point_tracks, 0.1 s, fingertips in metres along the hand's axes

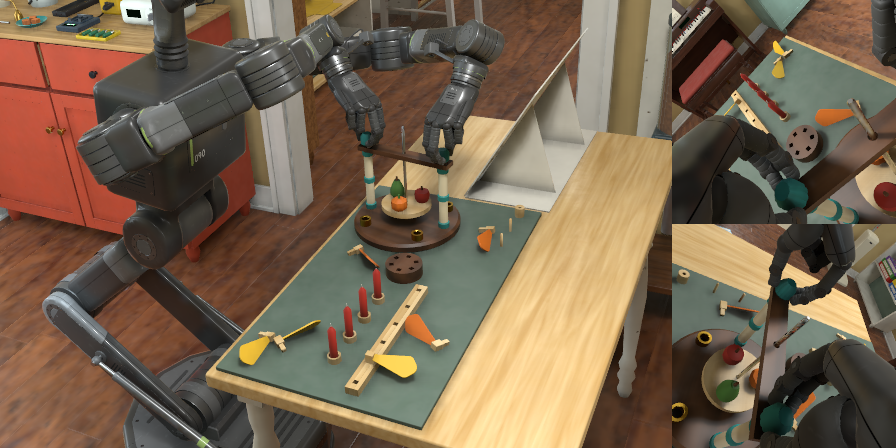R 63 -179 1755, 8 85 52, 62 36 -70, 21, tips 15 28 125, 24 64 126, 6 63 126, -10 43 56, -22 41 51. L 209 -138 1664, 8 85 52, 66 -43 61, 21, tips 15 -28 124, 24 -64 126, 6 -63 125, -10 -42 56, -22 -42 51. Base. Camera 955, -8 -85 -52
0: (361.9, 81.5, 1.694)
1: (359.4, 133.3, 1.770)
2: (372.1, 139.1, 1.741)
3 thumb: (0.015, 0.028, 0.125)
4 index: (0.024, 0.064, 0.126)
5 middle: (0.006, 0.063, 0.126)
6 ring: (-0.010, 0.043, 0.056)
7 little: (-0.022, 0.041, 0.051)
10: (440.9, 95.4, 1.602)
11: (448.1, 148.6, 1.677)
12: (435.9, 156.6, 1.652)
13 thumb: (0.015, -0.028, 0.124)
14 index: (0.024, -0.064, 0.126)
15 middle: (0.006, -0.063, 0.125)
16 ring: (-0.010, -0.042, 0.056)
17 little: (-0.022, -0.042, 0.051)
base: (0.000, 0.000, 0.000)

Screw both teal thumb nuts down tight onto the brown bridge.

0: (362.2, 81.5, 1.694)
1: (359.2, 133.3, 1.770)
2: (372.7, 139.2, 1.741)
3 thumb: (0.015, 0.027, 0.125)
4 index: (0.024, 0.064, 0.125)
5 middle: (0.006, 0.064, 0.125)
6 ring: (-0.010, 0.044, 0.056)
7 little: (-0.021, 0.041, 0.051)
10: (441.0, 95.3, 1.603)
11: (448.2, 148.3, 1.678)
12: (435.9, 156.6, 1.652)
14 index: (0.024, -0.065, 0.125)
15 middle: (0.006, -0.064, 0.125)
17 little: (-0.022, -0.042, 0.050)
